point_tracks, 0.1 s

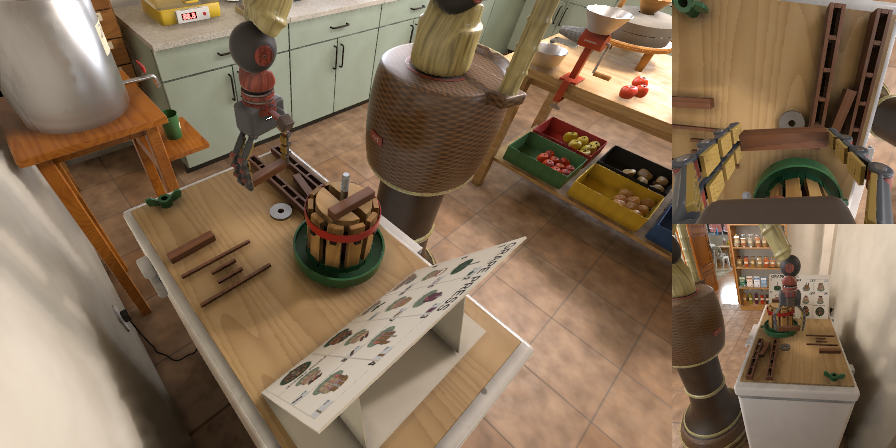R -164 -125 819, -7 67 74, 65 -53 54, 109. Base. Camera 674, 6 -68 -73
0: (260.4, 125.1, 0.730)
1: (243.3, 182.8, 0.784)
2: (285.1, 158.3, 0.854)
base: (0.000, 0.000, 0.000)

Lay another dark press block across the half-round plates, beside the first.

0: (281.0, 122.0, 0.688)
1: (263.9, 181.6, 0.746)
2: (302.5, 158.5, 0.808)
